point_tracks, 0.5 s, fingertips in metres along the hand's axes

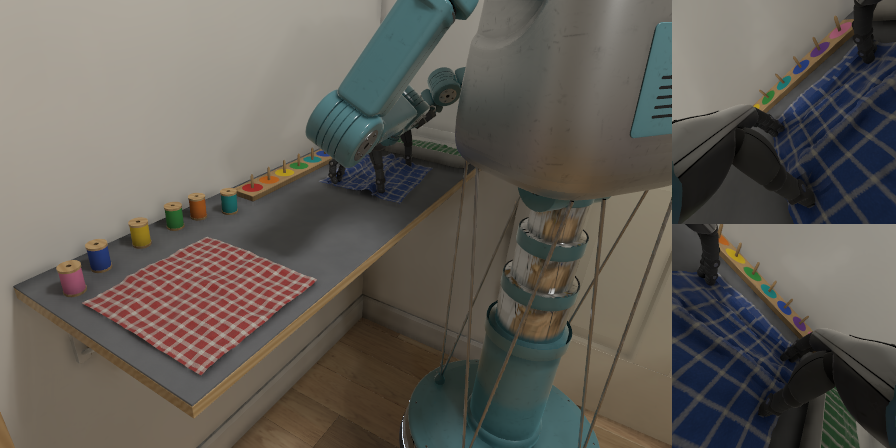R 149 -170 1279, -3 88 47, -87 -25 42, 76, tips 15 5 127, 21 90 127, 4 101 126. L 53 -95 1135, -3 88 47, 87 26 -42, 96, tips 15 9 124, 21 -103 125, 4 -105 125. Base. Camera 461, 3 -88 -47
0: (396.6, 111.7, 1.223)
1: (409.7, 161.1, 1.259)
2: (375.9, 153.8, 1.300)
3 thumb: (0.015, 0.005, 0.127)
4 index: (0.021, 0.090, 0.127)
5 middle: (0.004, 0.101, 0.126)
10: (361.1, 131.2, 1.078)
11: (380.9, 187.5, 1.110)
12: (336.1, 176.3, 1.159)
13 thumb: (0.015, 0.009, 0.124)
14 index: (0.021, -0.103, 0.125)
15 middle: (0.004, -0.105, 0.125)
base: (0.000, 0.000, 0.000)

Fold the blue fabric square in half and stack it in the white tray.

0: (396.5, 112.6, 1.225)
1: (411.0, 162.2, 1.259)
2: (374.4, 154.3, 1.303)
3 thumb: (0.015, -0.001, 0.126)
4 index: (0.021, 0.095, 0.126)
5 middle: (0.004, 0.103, 0.126)
10: (360.4, 131.5, 1.079)
11: (380.4, 187.6, 1.111)
12: (335.6, 176.6, 1.160)
14 index: (0.021, -0.104, 0.125)
15 middle: (0.004, -0.101, 0.125)
